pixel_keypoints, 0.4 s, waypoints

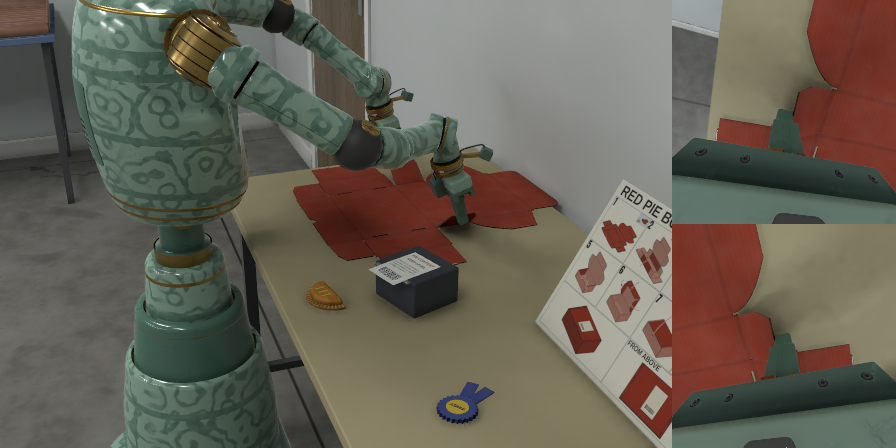R 274 -13 1895, 29 82 48, 30 40 -87, 0. L 149 -176 2246, 28 82 49, 31 41 -86, 0. Base. Camera 1638, -2 -90 -43

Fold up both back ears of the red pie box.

R602387517613455516617459516 L553327474566392475563388475 B500499500
